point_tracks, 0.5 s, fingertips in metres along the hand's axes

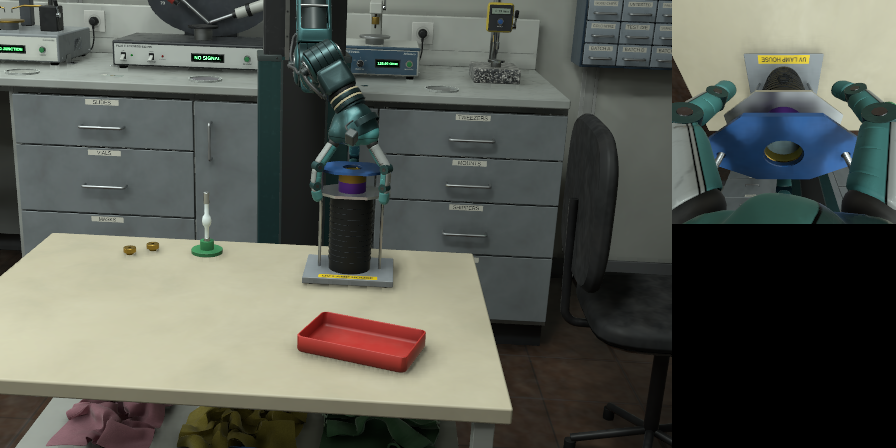R 29 -63 1643, -3 95 30, -83 -19 52, 121, tips 0 -69 153, 59 34 153, -59 34 153. Base. Camera 602, 3 -95 -30
0: (353.0, 125.6, 1.606)
1: (383.1, 195.9, 1.606)
2: (319.6, 182.9, 1.679)
3 thumb: (0.000, -0.069, 0.153)
4 index: (0.059, 0.034, 0.153)
5 middle: (-0.059, 0.034, 0.153)
base: (0.000, 0.000, 0.000)

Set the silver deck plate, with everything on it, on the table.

0: (353.0, 126.6, 1.608)
1: (379.4, 196.0, 1.610)
2: (323.0, 184.8, 1.676)
3 thumb: (0.000, -0.062, 0.153)
4 index: (0.052, 0.030, 0.153)
5 middle: (-0.052, 0.030, 0.153)
